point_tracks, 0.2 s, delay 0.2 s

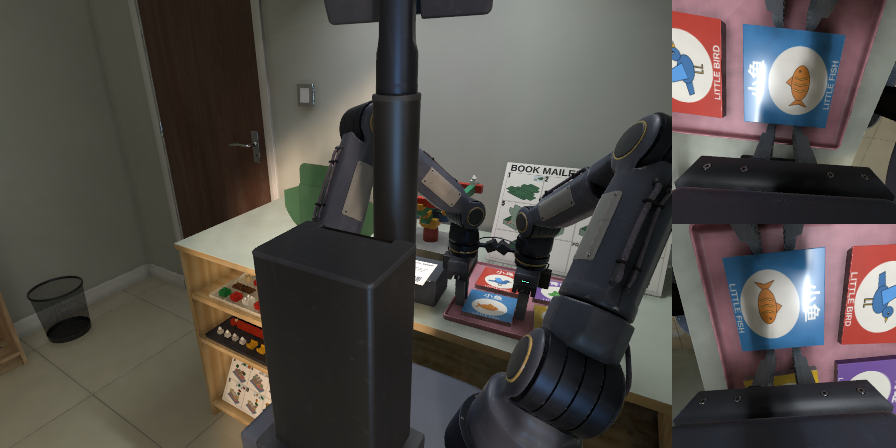R 427 200 957, 1 92 39, 49 -34 80, 24. L 310 180 1020, 7 93 35, -49 34 -80, 24. Base. Camera 579, -4 -93 -37
0: (528.9, 263.8, 0.910)
1: (518.6, 314.5, 0.939)
2: (521.1, 304.9, 0.974)
10: (462.6, 251.8, 0.978)
11: (458.6, 300.4, 1.002)
12: (462.8, 291.8, 1.037)
base: (0.000, 0.000, 0.000)

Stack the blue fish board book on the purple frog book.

0: (524.8, 259.1, 0.911)
1: (514.7, 309.9, 0.940)
2: (517.3, 300.5, 0.975)
10: (466.5, 249.0, 0.970)
11: (462.3, 298.0, 0.995)
12: (466.5, 289.5, 1.030)
